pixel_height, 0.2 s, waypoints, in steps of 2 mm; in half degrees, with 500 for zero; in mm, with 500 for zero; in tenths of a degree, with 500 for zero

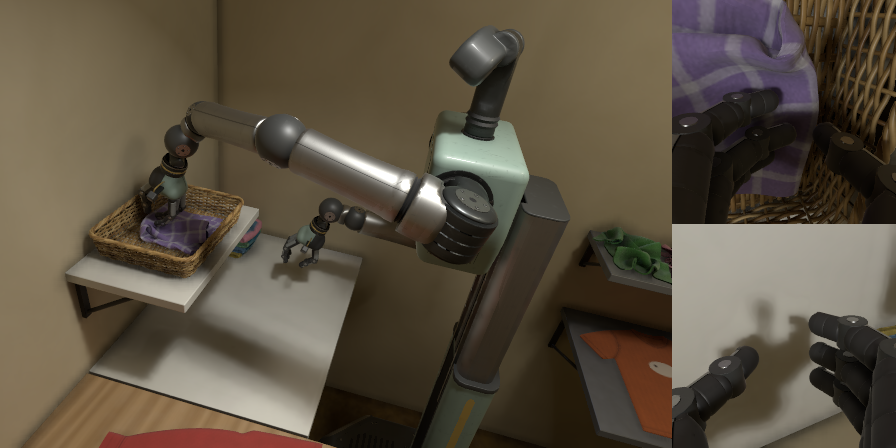R -17 910 1195, -40 91 8, -90 -41 16, 36, tips 0 -28 145, 23 26 146, 0 26 147, -23 26 147. L -377 660 998, -33 94 8, -91 -34 22, 11, tips 0 30 145, 23 -13 147, 0 1 143, -23 -13 147. Base. Camera 1833, 7 53 84, 99 -13 0

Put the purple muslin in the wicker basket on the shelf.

R294258462500500500501t500499500i500500500m500500500r500500500 L159209593500500500527t500501500i500484500m500470503r500484500 B500500500
